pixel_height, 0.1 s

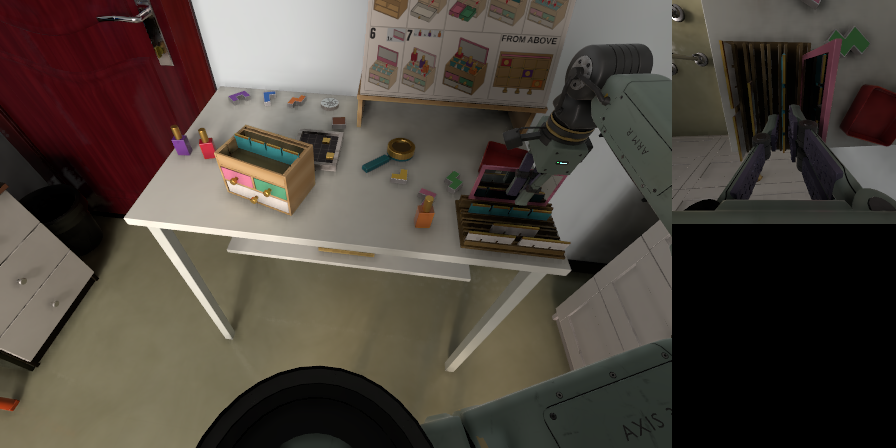R 363 455 454, 1 100 7, 14 -7 99, 12. Base. Camera 542, 0 77 64, 100 0 0

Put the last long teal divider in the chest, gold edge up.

R516199067 B500500500
